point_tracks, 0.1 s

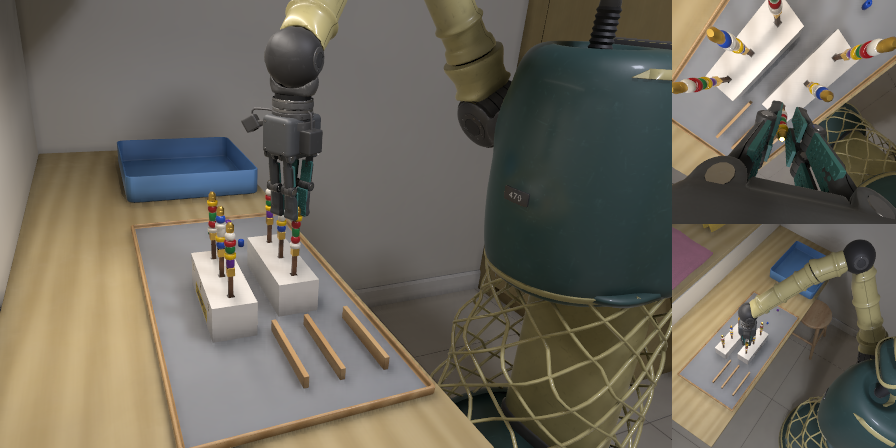R -75 -32 880, -6 93 37, 60 -27 75, 16. Camera 499, 6 -92 -38
0: (291.2, 130.8, 0.836)
1: (281.7, 206.1, 0.867)
2: (296.4, 200.8, 0.894)

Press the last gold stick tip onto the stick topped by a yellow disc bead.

0: (291.0, 130.2, 0.835)
1: (278.8, 206.4, 0.863)
2: (298.6, 199.2, 0.899)
